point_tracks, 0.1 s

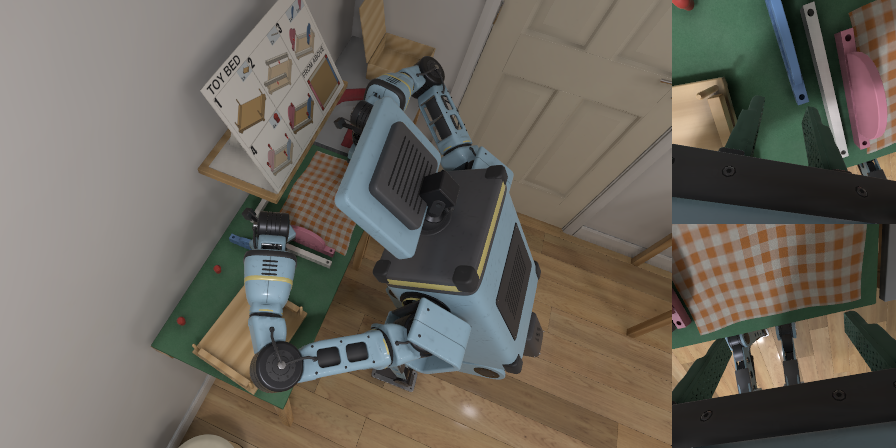R 69 -168 1259, -6 50 86, 40 -78 48, 110. L -177 72 1168, -16 31 94, 81 -51 30, 38. Base. Camera 1965, 6 -50 -86
0: (362.9, 139.7, 1.156)
1: (349.8, 182.6, 1.228)
2: (366.1, 151.5, 1.290)
10: (271.9, 236.6, 1.056)
11: (280.1, 243.3, 1.177)
12: (262.2, 254.4, 1.159)
base: (0.000, 0.000, 0.000)

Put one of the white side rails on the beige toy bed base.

0: (362.9, 139.6, 1.155)
1: (349.8, 182.6, 1.228)
2: (366.1, 151.4, 1.290)
10: (266.2, 235.4, 1.072)
11: (276.9, 239.9, 1.194)
12: (257.9, 248.5, 1.182)
